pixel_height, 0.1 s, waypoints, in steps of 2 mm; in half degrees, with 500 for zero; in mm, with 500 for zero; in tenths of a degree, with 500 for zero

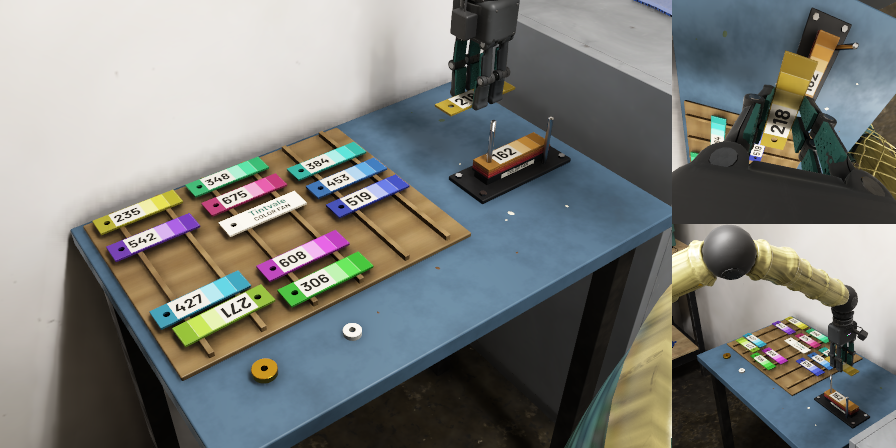R 190 572 1001, -1 100 -1, 57 0 -82, 35. Base. Camera 1500, -2 64 77, 100 3 0

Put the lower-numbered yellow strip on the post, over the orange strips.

R516094459500503499494 B500500500
